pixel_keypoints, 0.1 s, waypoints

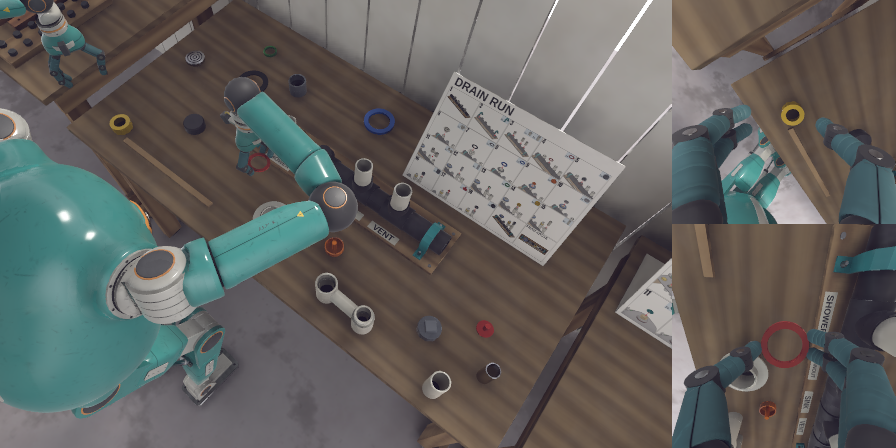R -190 -155 1179, -1 44 90, 52 -77 38, 49, tips 0 -33 146, 12 33 147, -12 33 147. L -647 -385 1243, 0 45 89, 93 -33 17, 71, tips 0 45 145, 12 -44 146, -12 -44 147. Base. Camera 1101, 1 -45 -89

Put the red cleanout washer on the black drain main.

R451348486447408488462382486t500501500i500499500m500499500 L227221500270268501231285499t500500500i500500500m500500500 B500500500
